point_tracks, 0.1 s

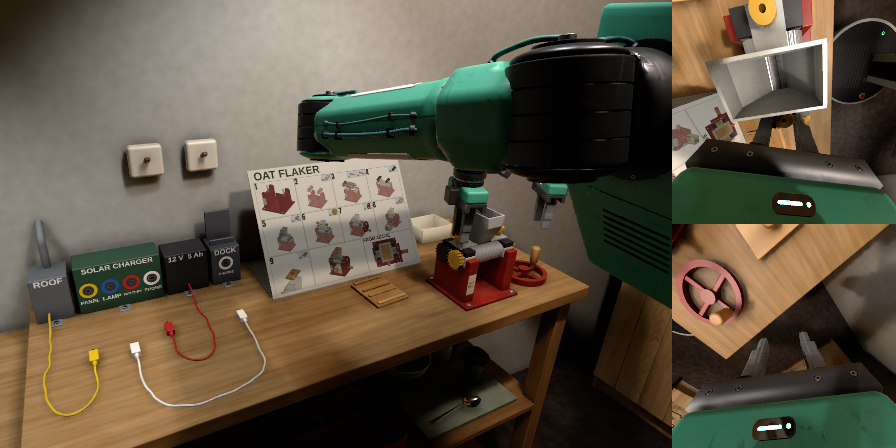R 565 -10 1304, -4 91 41, 2 -41 91, 46. L 282 23 1072, -3 92 40, 16 40 -90, 29. Base. Camera 1447, 3 -92 -40
0: (550.0, 177.9, 1.255)
1: (545.0, 224.3, 1.274)
2: (535.9, 214.7, 1.334)
10: (467.2, 182.7, 1.024)
11: (463.9, 237.8, 1.049)
12: (455.3, 228.6, 1.094)
base: (0.000, 0.000, 0.000)

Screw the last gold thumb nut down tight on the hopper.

0: (550.0, 177.9, 1.255)
1: (545.0, 224.2, 1.274)
2: (535.9, 214.7, 1.334)
10: (467.2, 182.9, 1.023)
11: (464.0, 237.9, 1.050)
12: (455.1, 228.8, 1.094)
